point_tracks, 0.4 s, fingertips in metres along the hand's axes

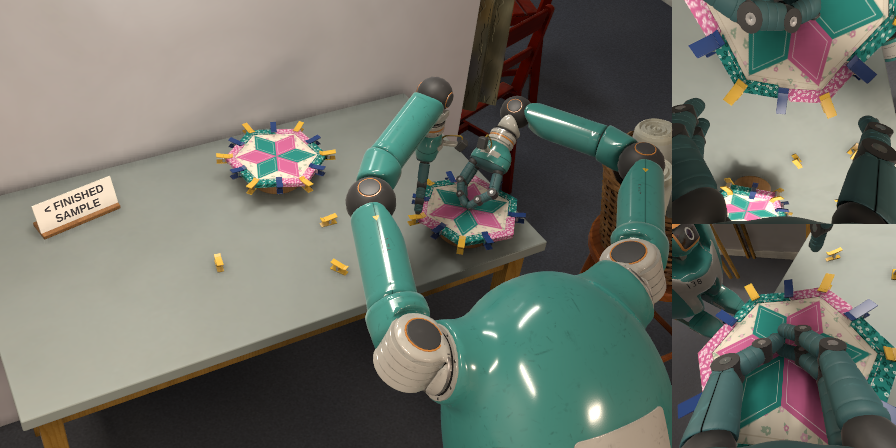R 288 -47 2013, -49 86 -15, -78 -35 51, 0, tips 0 -9 144, 12 2 146, -12 -1 142. L 187 -88 2009, -5 73 68, -15 66 -73, 126, tips 0 90 137, 12 -88 137, -12 -89 137. Base. Camera 2182, 5 -74 -67
0: (492.0, 154.9, 2.031)
1: (470.6, 203.0, 2.008)
2: (462.8, 199.9, 2.018)
3 thumb: (0.000, -0.009, 0.144)
4 index: (0.012, 0.002, 0.146)
5 middle: (-0.012, -0.001, 0.142)
10: (427.1, 138.9, 1.928)
11: (417.8, 204.4, 1.956)
12: (423.2, 162.1, 2.063)
13 thumb: (0.000, 0.090, 0.137)
14 index: (0.012, -0.088, 0.137)
15 middle: (-0.012, -0.089, 0.137)
base: (0.000, 0.000, 0.000)

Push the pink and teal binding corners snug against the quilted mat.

0: (492.2, 159.6, 2.041)
1: (471.4, 207.9, 2.018)
2: (463.6, 204.9, 2.029)
3 thumb: (0.000, -0.008, 0.144)
4 index: (0.012, 0.002, 0.145)
5 middle: (-0.012, 0.005, 0.146)
10: (436.7, 143.8, 1.938)
11: (425.4, 208.6, 1.966)
12: (434.1, 166.8, 2.072)
